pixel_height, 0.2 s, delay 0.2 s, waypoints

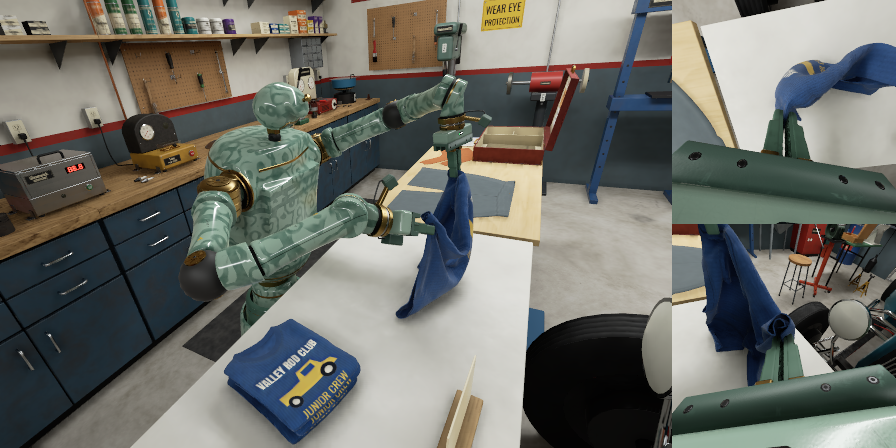R 176 375 678, 84 41 35, 50 -37 -78, 3. L 305 324 904, 12 99 -7, -77 5 -63, 5. Base. Camera 631, -4 45 89, 100 8 0

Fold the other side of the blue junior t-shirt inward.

R435219290485496501497 L464161331499532485495 B500500500
